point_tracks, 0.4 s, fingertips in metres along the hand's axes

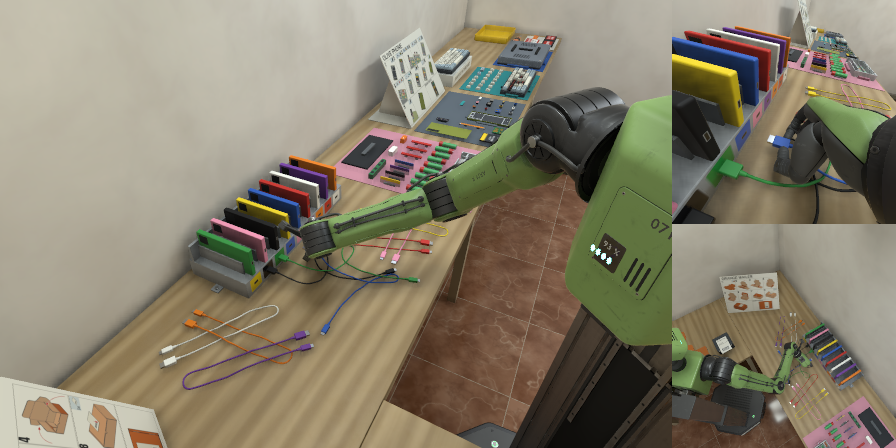R -63 77 1126, -33 58 74, 49 -57 66, 4, tips 18 34 106, 18 59 107, 7 45 62, -10 43 55. Base. Camera 789, -2 -78 -63
0: (325.4, 225.9, 1.036)
1: (308.6, 255.1, 1.118)
2: (313.3, 249.5, 1.133)
3 thumb: (0.018, 0.034, 0.106)
4 index: (0.018, 0.059, 0.107)
5 middle: (0.007, 0.045, 0.062)
6 ring: (-0.010, 0.043, 0.055)
base: (0.000, 0.000, 0.000)

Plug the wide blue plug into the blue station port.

0: (313.5, 224.0, 1.051)
1: (298.0, 253.4, 1.131)
2: (302.1, 248.9, 1.145)
3 thumb: (0.019, 0.042, 0.103)
4 index: (0.019, 0.051, 0.103)
